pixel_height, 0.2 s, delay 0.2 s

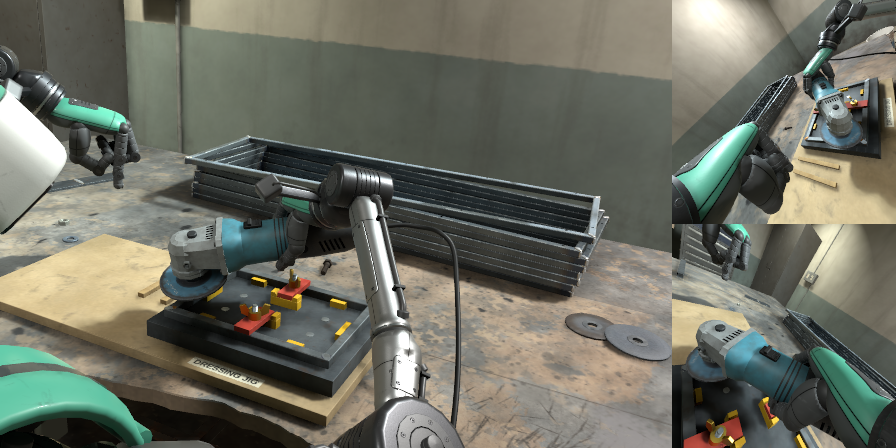R -51 369 843, -25 94 23, -29 -30 91, 22, tips 21 28 122, 19 71 124, 3 58 121, -12 64 120, -26 69 109. L -306 295 913, 23 97 7, -92 24 -31, 0, tips 21 -44 80, 18 -45 124, 6 -44 74, -10 -40 66, -23 -38 60. Base. Camera 500, 2 35 94, 100 -7 0

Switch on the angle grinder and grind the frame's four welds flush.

R291242153500500504485t502535485i502479494m500500500r500500500l499499500 L117179206500500500500t500500500i499498500m500500500r500500500l500500500 B500500500
